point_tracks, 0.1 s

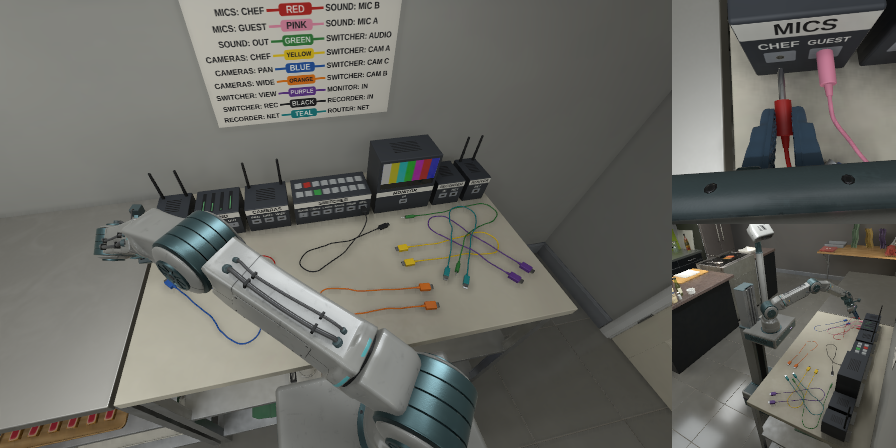R -503 70 862, -10 13 99, 98 -14 12, 13. Base. Camera 737, 0 -67 -74
0: (140.9, 244.3, 0.743)
1: (157.5, 247.6, 0.860)
2: (169.4, 245.9, 0.864)
base: (0.000, 0.000, 0.000)

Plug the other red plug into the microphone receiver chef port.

0: (141.2, 243.7, 0.745)
1: (160.1, 246.8, 0.862)
2: (167.3, 245.8, 0.864)
